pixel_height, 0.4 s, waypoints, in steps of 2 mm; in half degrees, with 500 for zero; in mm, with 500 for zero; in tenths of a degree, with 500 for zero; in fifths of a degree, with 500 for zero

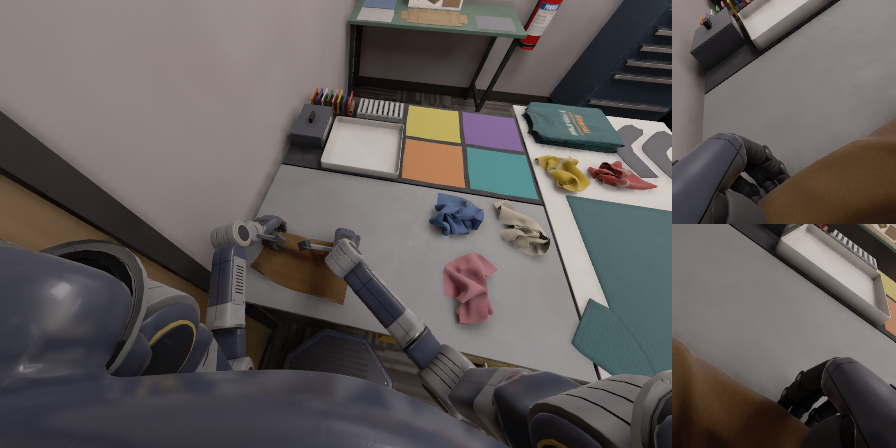R 6 683 325, -10 99 2, 20 0 98, 47, tips 15 11 124, 21 73 125, 4 74 125, -13 67 122, -28 68 110. L -188 683 366, 10 99 -2, -20 0 -98, 48, tips 15 -12 124, 21 -76 125, 4 -75 126, -13 -67 122, -28 -70 109. Base. Head 12 58. Camera 1462, 0 85 53, 100 0 0

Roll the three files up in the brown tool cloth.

R337246400500500500485t501520497i500489498m500493498r500499500l500501500 L278234399500500500485t502480497i500513498m501507498r500499500l500500500 B499500500 E500500
